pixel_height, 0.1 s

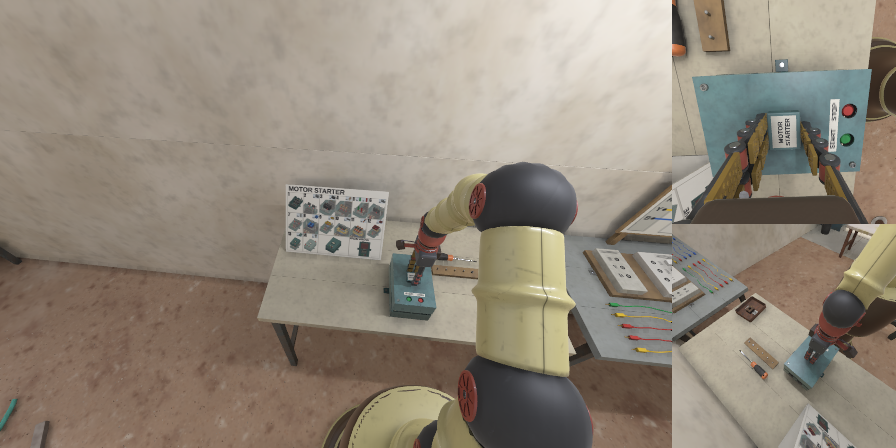R 282 837 499, 0 100 0, -11 0 -99, 39. Base. Camera 972, 0 75 67, 100 0 0

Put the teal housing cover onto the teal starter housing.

R413275130500500500487 B500500500
